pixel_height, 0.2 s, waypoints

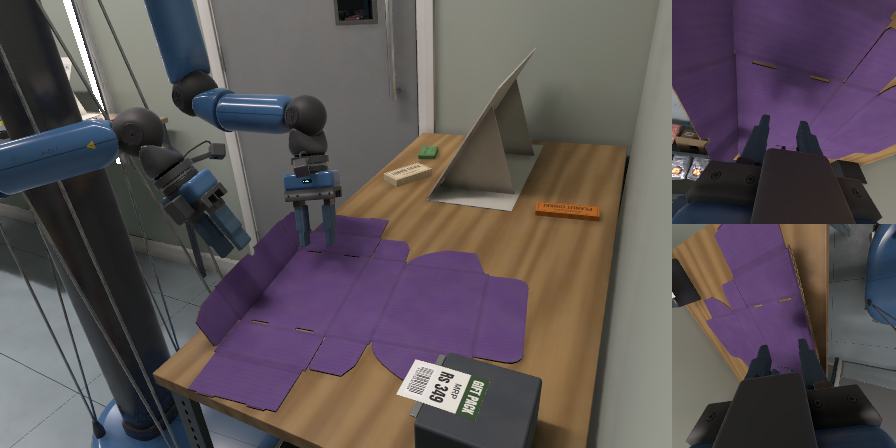R -211 390 695, 49 86 -13, -75 49 45, 41. L -80 447 788, 0 93 -37, 96 -10 -26, 40. Base. Camera 513, -5 47 88, 99 10 0

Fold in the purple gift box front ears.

R211258115496503504500 L302218084516494484500 B500500500
